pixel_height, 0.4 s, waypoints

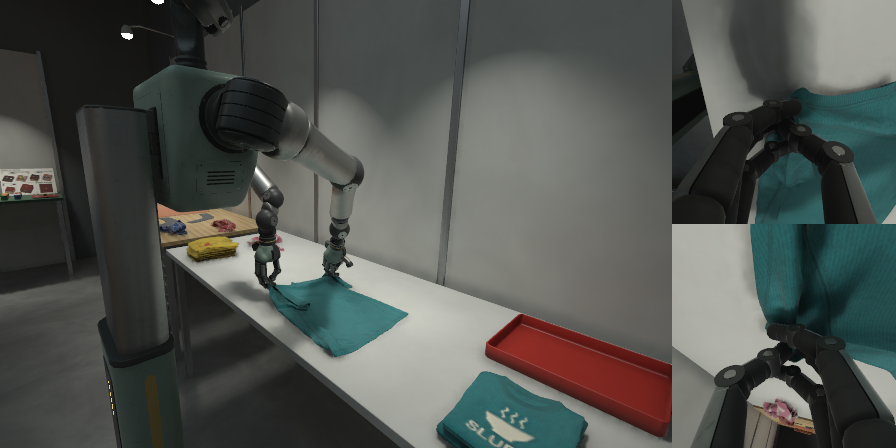R -7 484 1267, -10 89 45, -72 25 -65, 0, tips 0 -1 141, 23 -7 141, 0 14 150, -23 -11 141. L -239 468 1105, 0 100 0, 75 0 67, 0, tips 0 2 142, 23 7 141, 0 -13 150, -23 8 141. Base. Camera 533, 0 22 98, 100 -1 0

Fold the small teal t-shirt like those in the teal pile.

R329272037500500500500t500513492i500500500m500478491r500501500 L264287035500500500501t500484490i500500500m500523490r500501499 B500500500
